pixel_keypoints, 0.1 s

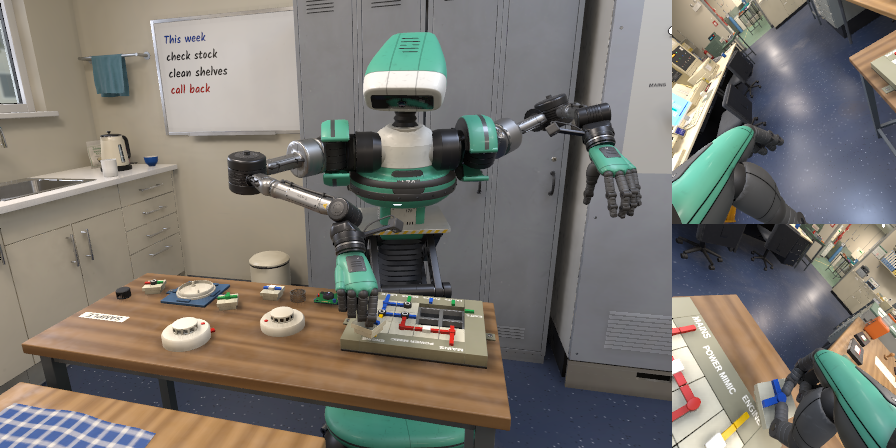R 56 192 829, 3 97 25, 16 24 -96, 3, tips 18 32 106, 19 55 108, 7 44 65, -10 42 57, -22 41 52. L 606 -42 986, 4 96 27, 1 -27 96, 96, tips 15 12 123, 21 -106 124, 4 -106 125, -13 -107 122, -28 -104 102. Base. Camera 1287, -3 -96 -28

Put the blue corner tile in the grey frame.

R538556516537640511541645519t500503498i501494497m500500499r499500499l500500500 L769393500 B500500500
